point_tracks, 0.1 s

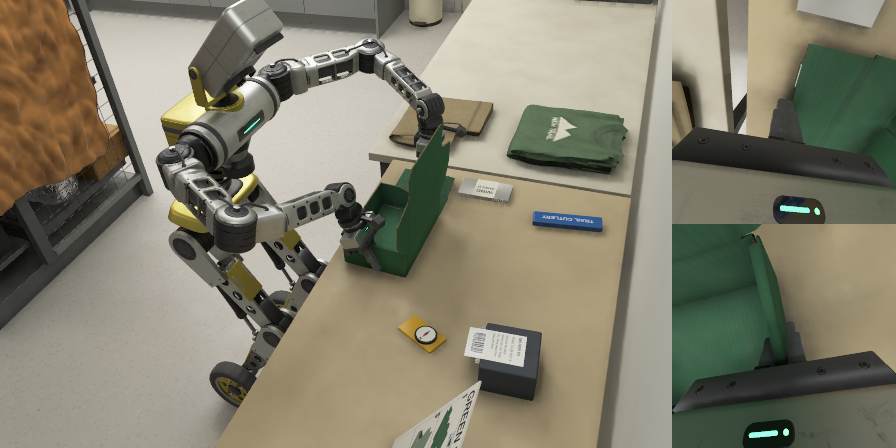R 103 98 1537, 46 78 42, -44 61 -66, 9. L 277 -161 1811, 10 75 65, -43 62 -65, 0. Base. Camera 1889, -10 -76 -64
0: (355.2, 224.4, 1.487)
1: (379.0, 258.6, 1.547)
2: (374.3, 266.2, 1.527)
10: (429.6, 133.2, 1.733)
11: (428.5, 170.0, 1.804)
12: (430.8, 166.2, 1.817)
base: (0.000, 0.000, 0.000)

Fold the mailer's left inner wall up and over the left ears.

0: (355.5, 226.7, 1.492)
1: (379.3, 260.9, 1.550)
2: (375.1, 267.8, 1.533)
10: (428.4, 127.3, 1.711)
11: (427.1, 165.0, 1.781)
12: (429.5, 161.2, 1.794)
